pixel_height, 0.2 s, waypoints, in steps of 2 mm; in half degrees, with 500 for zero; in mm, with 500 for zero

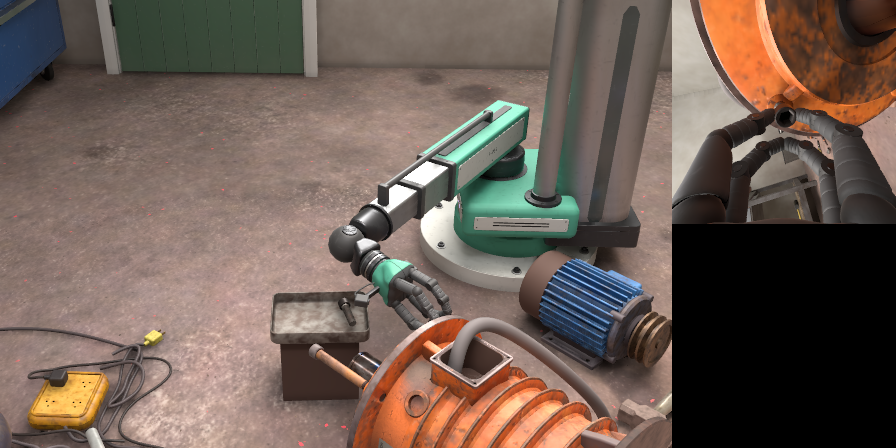R 180 886 1158, 67 19 -72, -2 97 24, 17, tips 19 -15 146, 18 18 147, -18 5 143, -18 -5 143. Camera 1184, 0 51 86, 100 1 0

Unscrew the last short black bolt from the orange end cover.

R437320143468489540485t500524488i500465481m500476485r500524485
